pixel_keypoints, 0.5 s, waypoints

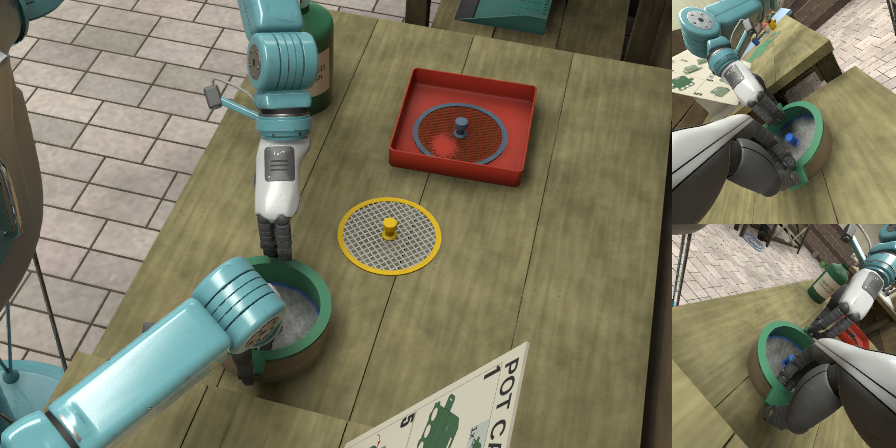R -94 152 1115, -2 75 66, 14 -65 75, 28, tips 15 23 124, 20 66 126, 4 67 125. L -73 22 1207, 0 67 74, -4 -74 67, 4, tips 15 -37 124, 21 -56 125, 4 -56 125. Base. Camera 983, 0 -67 -74

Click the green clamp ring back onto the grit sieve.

R412594505414722510419689500t504538487i500476491m500486494 L435431507440524505440542508t500500500i500500500m500500500 B500500500
